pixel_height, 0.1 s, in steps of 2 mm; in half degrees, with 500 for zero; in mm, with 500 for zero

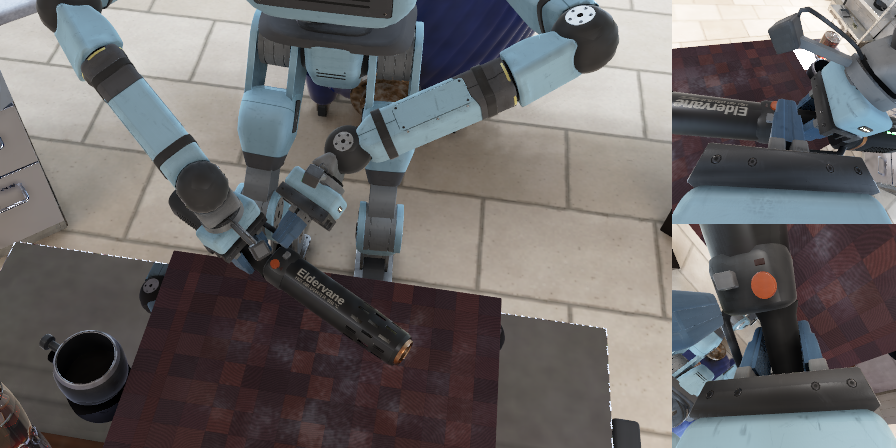R -125 1043 734, 35 93 -4, -61 20 -77, 35. L -69 977 721, -59 43 -69, -78 -6 62, 0. Camera 2135, 1 79 61, 100 -1 0

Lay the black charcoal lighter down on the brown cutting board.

R250254545498500499490 L293215589500500500500
